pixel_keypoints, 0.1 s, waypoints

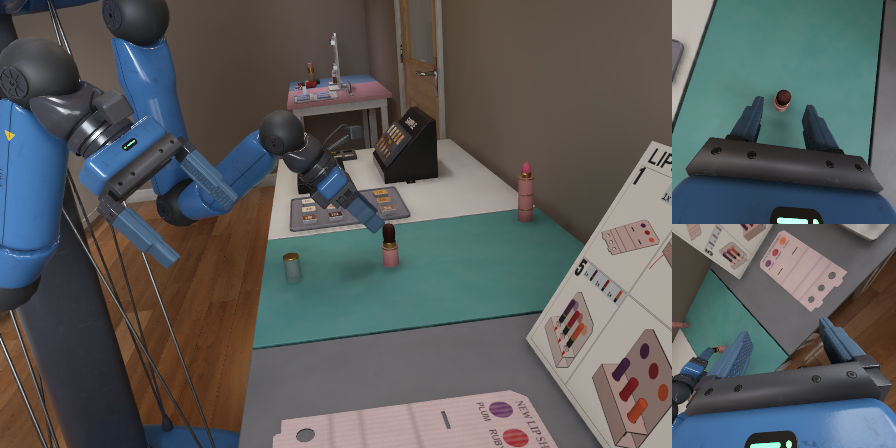R -156 0 598, 69 70 18, -48 63 -61, 94. L 65 -12 971, 70 63 33, 12 35 -93, 55. Base. Camera 447, -11 -93 -36

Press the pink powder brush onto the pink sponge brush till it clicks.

R280383500 L504461521553536521545513520 B500500500
